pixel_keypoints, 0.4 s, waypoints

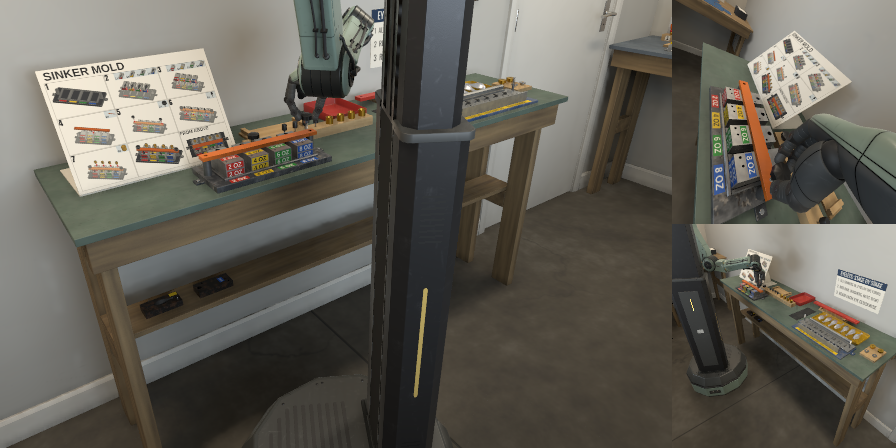R -79 -294 1426, -2 87 49, -99 -10 13, 22, tips 19 34 148, 31 77 150, 7 75 149, -13 52 67. Base. Camera 1420, -1 -87 -49

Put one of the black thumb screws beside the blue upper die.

R471268504475335504466335503t502521493i498488496m500491496r500500500
